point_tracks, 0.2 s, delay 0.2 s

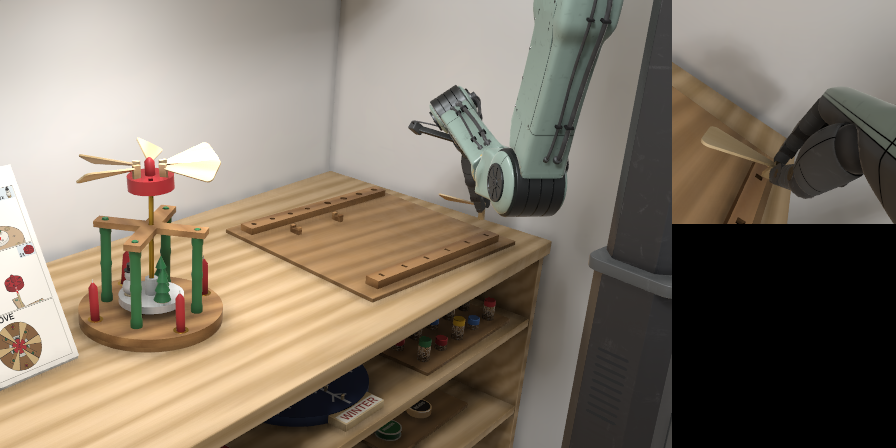R 294 -45 1894, 6 90 42, 69 -34 64, 0, tips 19 47 149, 22 67 150, 8 54 76, -14 52 68. Base. Camera 726, 7 -93 -36
0: (483.0, 143.9, 1.843)
1: (479.4, 202.1, 1.887)
2: (485.3, 198.8, 1.900)
3: (0.019, 0.047, 0.149)
4: (0.022, 0.067, 0.150)
5: (0.008, 0.054, 0.076)
6: (-0.014, 0.052, 0.068)
base: (0.000, 0.000, 0.000)

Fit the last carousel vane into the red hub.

0: (451.8, 114.3, 1.782)
1: (447.0, 175.2, 1.826)
2: (449.7, 171.5, 1.843)
3: (0.021, 0.058, 0.144)
4: (0.024, 0.054, 0.146)
5: (0.008, 0.053, 0.077)
